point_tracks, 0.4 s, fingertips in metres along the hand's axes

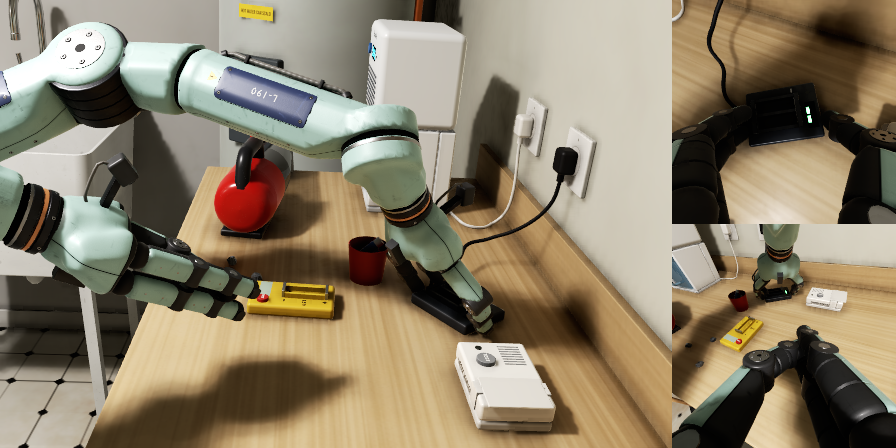R -126 58 710, 75 33 57, 39 47 -79, 0, tips 0 22 172, 15 27 192, -15 25 191. L 155 100 911, 39 66 65, 52 42 -74, 94, tips 0 61 176, 15 -51 178, -15 -60 178. Camera 460, 6 -92 -38
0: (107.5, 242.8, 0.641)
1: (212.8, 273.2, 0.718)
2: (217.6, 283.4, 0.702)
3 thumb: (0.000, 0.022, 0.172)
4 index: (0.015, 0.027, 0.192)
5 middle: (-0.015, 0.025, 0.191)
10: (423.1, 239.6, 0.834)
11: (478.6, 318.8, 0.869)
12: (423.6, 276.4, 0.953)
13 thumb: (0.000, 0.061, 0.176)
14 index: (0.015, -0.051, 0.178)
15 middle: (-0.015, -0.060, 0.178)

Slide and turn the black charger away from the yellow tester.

0: (108.1, 243.1, 0.642)
1: (213.3, 273.4, 0.718)
2: (218.1, 283.6, 0.702)
3 thumb: (0.000, 0.045, 0.153)
4 index: (0.015, 0.017, 0.191)
5 middle: (-0.015, 0.020, 0.190)
10: (444.6, 244.2, 0.828)
11: (490.3, 312.8, 0.887)
12: (429.5, 281.2, 0.945)
13 thumb: (0.000, 0.046, 0.176)
14 index: (0.015, -0.047, 0.178)
15 middle: (-0.015, -0.045, 0.177)
